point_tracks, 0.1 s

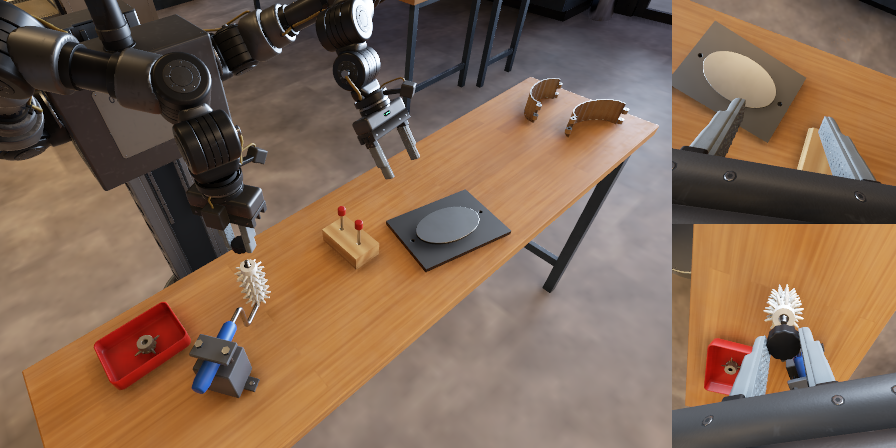R -167 31 723, 5 69 72, 94 21 -26, 30. L 135 -126 865, 46 84 29, -69 54 -48, 75. Camera 747, -5 -69 -72
0: (221.8, 189.1, 0.637)
1: (225.9, 238.0, 0.730)
2: (251.4, 244.3, 0.716)
10: (375.1, 109.1, 0.830)
11: (385.3, 173.4, 0.842)
12: (413.7, 151.8, 0.887)

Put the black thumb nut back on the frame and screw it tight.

0: (222.8, 190.9, 0.640)
1: (229.4, 240.0, 0.731)
2: (249.4, 245.1, 0.721)
10: (375.2, 109.2, 0.830)
11: (385.4, 173.6, 0.842)
12: (413.8, 151.9, 0.887)
